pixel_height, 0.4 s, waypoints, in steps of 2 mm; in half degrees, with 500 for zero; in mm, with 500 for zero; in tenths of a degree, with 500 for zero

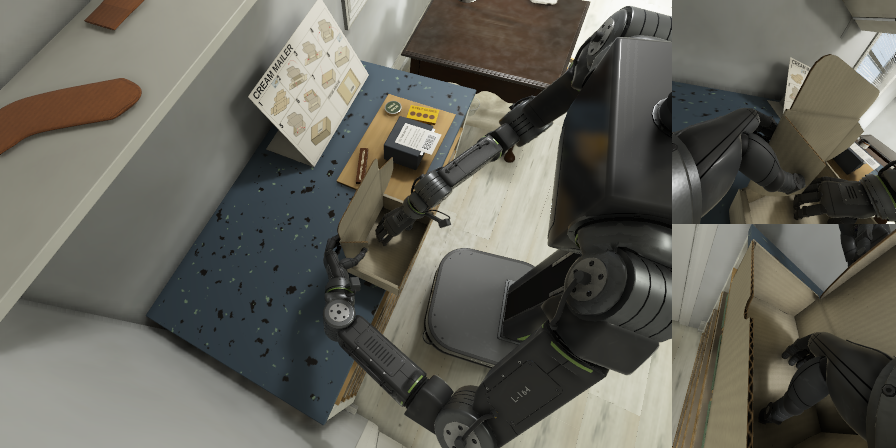R 43 945 372, -4 100 6, -89 -1 -46, 69, tips 11 -3 104, 18 80 105, 3 78 105, -10 81 102, -23 81 89. L -70 798 298, 56 40 72, 79 0 -61, 49, tips 12 -7 104, 17 -68 105, 3 -69 105, -10 -69 102, -22 -69 93. Base. Camera 1759, -13 91 40, 99 14 0

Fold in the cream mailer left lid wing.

R396235402501500499498t502503500i500499501m500501501r500499500l500500500 L351238480500499500487t502490500i500504500m500502500r500506500l499504498 B500500500
